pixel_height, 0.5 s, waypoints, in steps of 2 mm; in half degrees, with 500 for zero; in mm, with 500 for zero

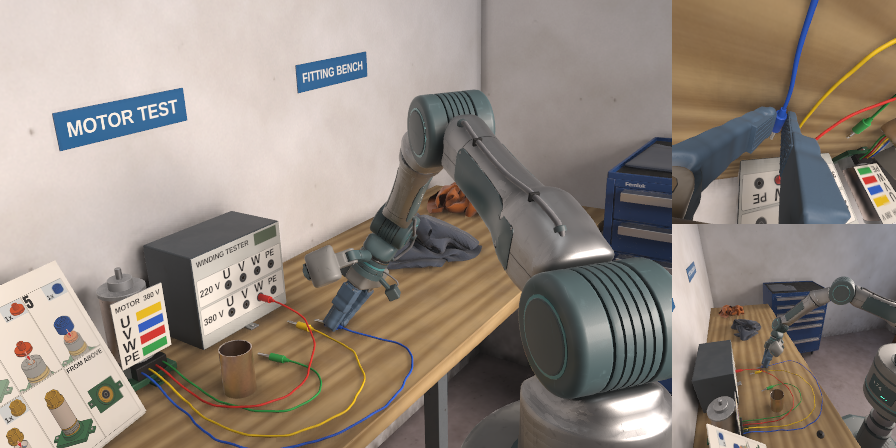R -50 661 1269, -55 84 2, -53 -32 -78, 12. Camera 1498, -2 33 94, 100 6 0

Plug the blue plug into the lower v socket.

R331323417500500500488
